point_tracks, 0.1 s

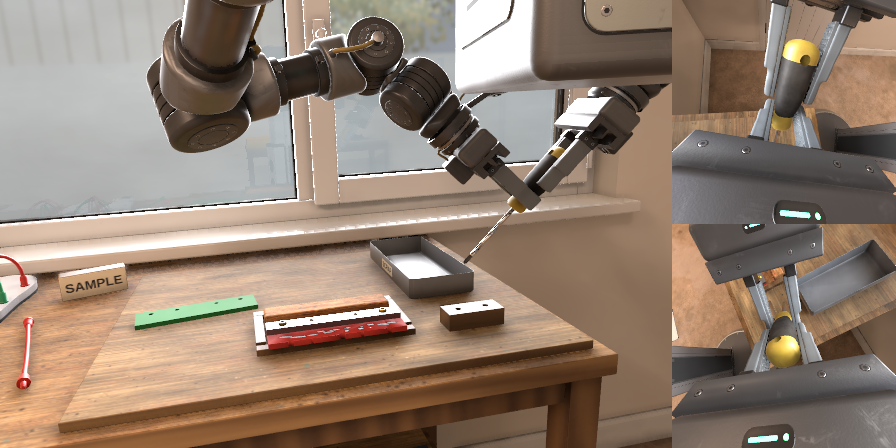R 285 -62 665, -61 76 22, 7 -23 97, 33. L 262 -37 673, 75 65 11, -6 23 -97, 28. Camera 1048, -5 -97 -23
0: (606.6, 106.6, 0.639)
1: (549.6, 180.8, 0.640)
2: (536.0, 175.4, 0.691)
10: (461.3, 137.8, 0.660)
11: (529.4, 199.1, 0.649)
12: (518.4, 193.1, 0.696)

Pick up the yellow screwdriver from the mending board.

0: (606.6, 106.0, 0.638)
1: (545.2, 178.5, 0.655)
2: (539.8, 176.3, 0.676)
10: (461.4, 137.6, 0.659)
11: (526.4, 197.2, 0.662)
12: (521.7, 194.7, 0.682)
